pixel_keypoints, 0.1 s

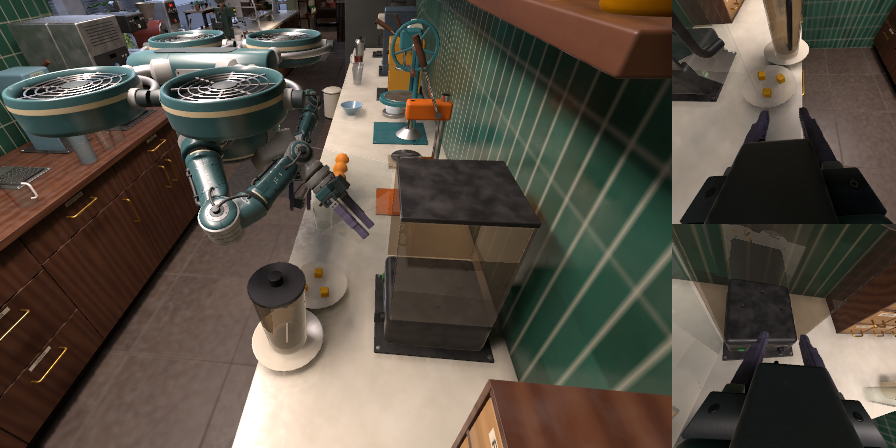R 71 9 774, 69 72 10, -30 40 -86, 46. L -118 -57 1080, 3 97 -25, -100 3 0, 44. Camera 798, -3 -78 -63

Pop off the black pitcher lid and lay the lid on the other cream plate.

R483456457519512461511528456 L464422500454473500473472500
